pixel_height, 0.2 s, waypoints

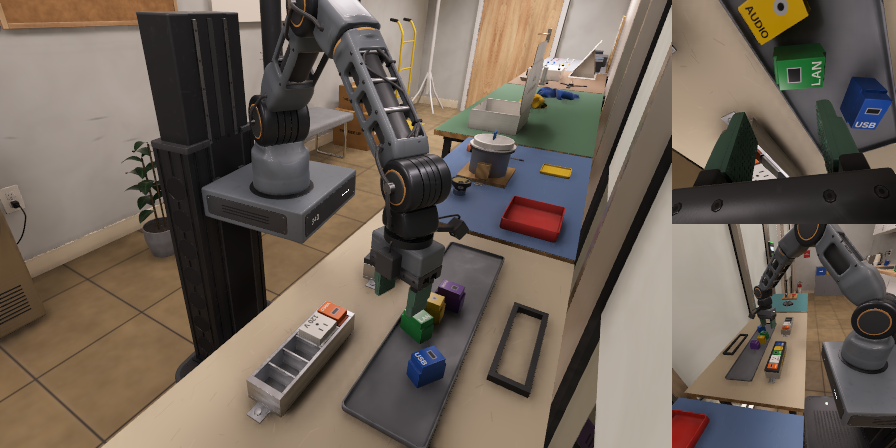R 110 395 484, 0 100 -1, 65 0 -76, 54. Base. Camera 481, 1 49 87, 100 -2 0

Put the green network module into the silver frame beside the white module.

R415291086500507499500
